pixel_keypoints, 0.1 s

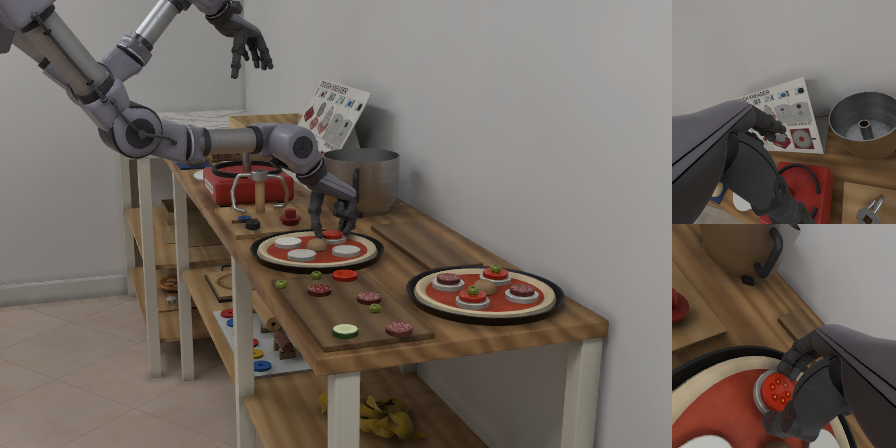R -9 14 1782, 0 97 26, 79 -16 59, 48, tips 14 15 124, 23 79 125, 5 78 125, -12 41 59, -27 39 53. L -197 -360 1976, 11 94 31, -55 32 -77, 96, tips 15 12 123, 26 -105 124, 5 -106 125, -16 -106 122, -40 -102 103. Base. Camera 512, 0 -97 -26

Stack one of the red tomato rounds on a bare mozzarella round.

R495425500481513499508504501t500498500i500500500m500504500r500499506l500499505 L407189500 B500500500
